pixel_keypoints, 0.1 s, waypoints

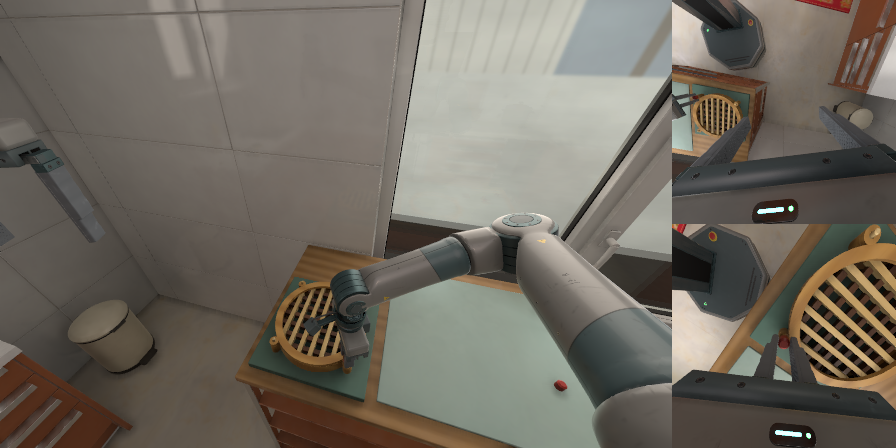R 29 342 633, 0 81 59, -25 -57 78, 21. L -452 16 385, 0 81 59, -100 4 -6, 128. Base. Camera 740, 0 -81 -59

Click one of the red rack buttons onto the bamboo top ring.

R512662511512705523509694497 L149404501161517501261511501 B500500500
